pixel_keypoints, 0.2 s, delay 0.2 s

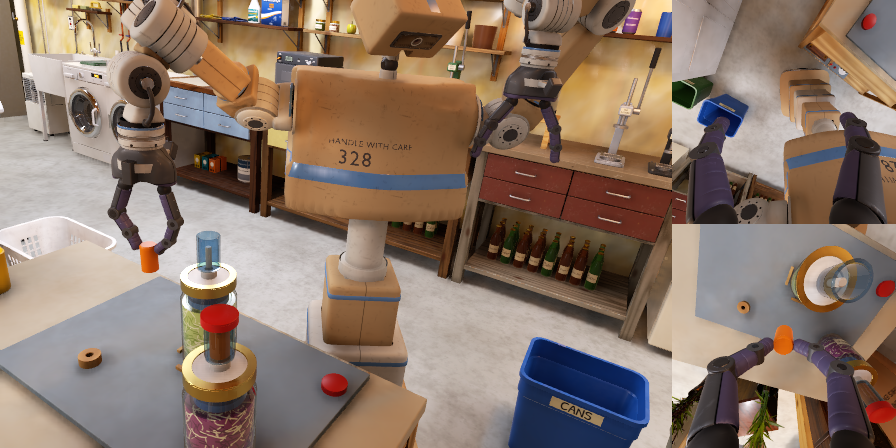R -279 28 713, -9 92 38, 97 16 -16, 20, tips 0 -19 146, 0 18 147. L 324 -129 862, -9 92 39, -99 -5 -10, 126, tips 0 75 146, 0 -74 147. Base. Camera 1429, 9 -92 -39

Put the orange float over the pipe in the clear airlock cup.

R351344518345461516360465520t500505498i500492498 L695290500639388500716396500 B500500500
